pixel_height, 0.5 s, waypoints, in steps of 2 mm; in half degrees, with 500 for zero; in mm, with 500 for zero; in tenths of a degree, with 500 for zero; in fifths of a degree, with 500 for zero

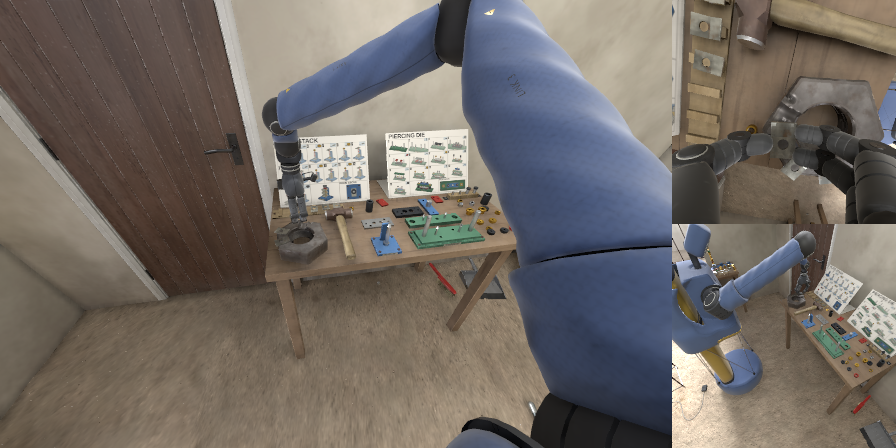R -144 489 664, 0 100 -1, 33 -1 -95, 23, tips 0 -24 159, 15 21 160, -15 21 160. Base. Head -14 38. Camera 1380, 0 62 78, 100 0 0

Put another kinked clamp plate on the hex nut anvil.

R292235444500404500485t500503498i500498499m500498499 B500500500
